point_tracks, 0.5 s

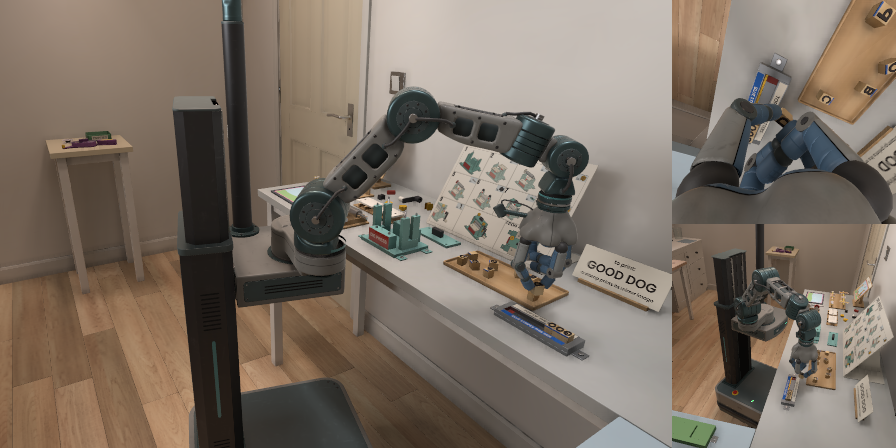R 414 117 962, -3 93 36, 97 -6 22, 18, tips 0 -18 158, -23 0 94, 0 19 158, 16 0 122. Base. Camera 528, 2 -93 -36
0: (547.7, 225.9, 0.919)
1: (528.4, 280.9, 0.958)
2: (544.6, 279.4, 0.966)
3: (0.000, -0.018, 0.158)
4: (-0.023, 0.000, 0.094)
5: (0.000, 0.019, 0.158)
6: (0.016, 0.000, 0.122)
base: (0.000, 0.000, 0.000)

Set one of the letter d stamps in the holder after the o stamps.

0: (555.4, 247.4, 0.871)
1: (539.9, 305.2, 0.908)
2: (547.2, 302.1, 0.920)
3: (0.000, -0.013, 0.156)
4: (-0.023, 0.000, 0.098)
5: (0.000, 0.012, 0.155)
6: (0.025, 0.000, 0.106)
